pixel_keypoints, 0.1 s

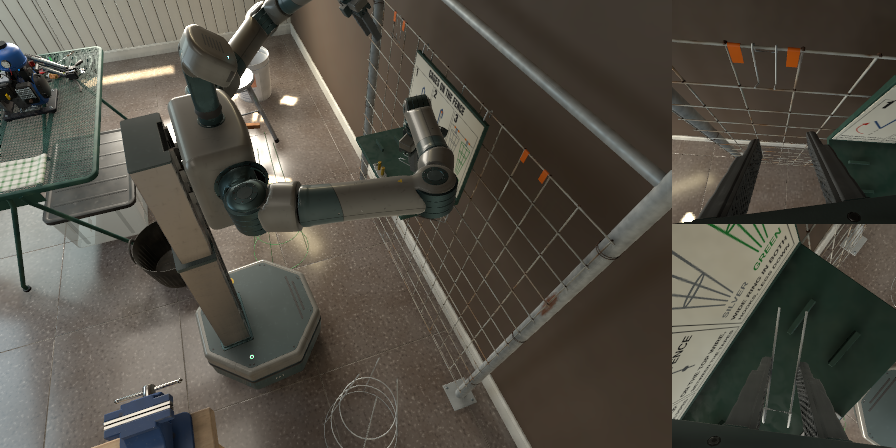R 281 -206 1331, 18 49 85, -67 70 -26, 31. L 131 -684 1383, 53 36 76, 48 61 -63, 55. Base. Camera 1959, 1 -61 -80

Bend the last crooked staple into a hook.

R577369483579388490570399497 L525190468547234473532230473 B500500500
